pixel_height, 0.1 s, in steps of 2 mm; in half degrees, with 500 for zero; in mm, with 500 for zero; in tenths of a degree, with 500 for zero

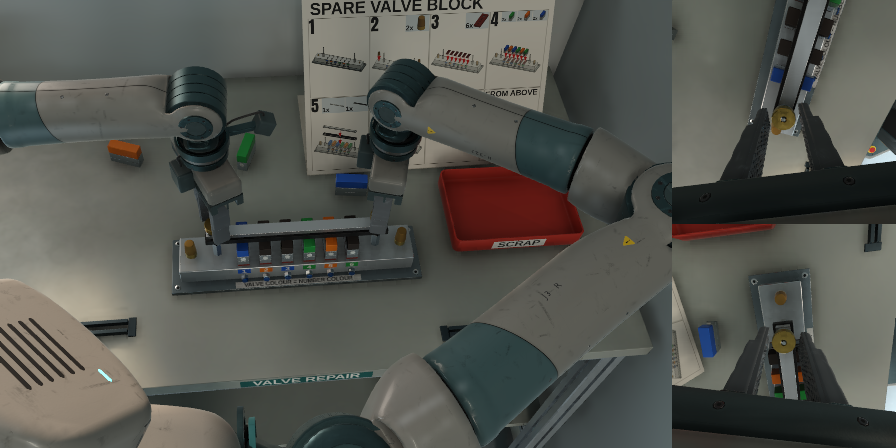R 117 931 645, -1 100 0, -15 0 -99, 36. L -131 932 618, 0 100 0, 50 0 -86, 36. Base. Camera 1854, 4 83 56, 100 -5 0

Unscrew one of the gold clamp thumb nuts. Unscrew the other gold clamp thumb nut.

R379213461500501500500 L213223461500501500500 B500500500
